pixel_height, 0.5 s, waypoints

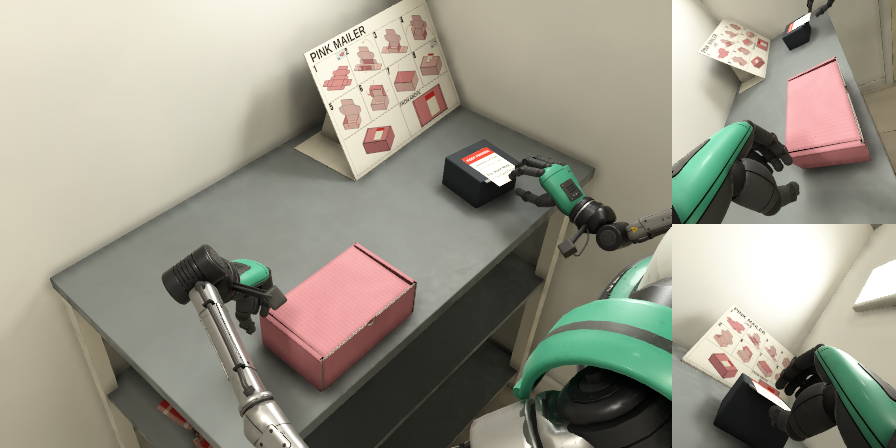R 374 894 1112, -52 51 69, -31 -86 40, 21, tips 15 29 124, 21 65 125, 4 65 126, -12 65 122, -27 68 109. L -122 830 702, 2 100 0, -35 1 -94, 21, tips 15 -29 124, 21 -65 125, 4 -65 125, -12 -65 122, -27 -68 110. Base. Camera 983, 0 67 74, 100 0 0

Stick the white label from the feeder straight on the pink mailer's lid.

R521182087502503502501t501501501i500500500m500500501r500500500l500500500 L254316154500500500501t500501500i500500500m500500500r500499500l500501500 B500500500
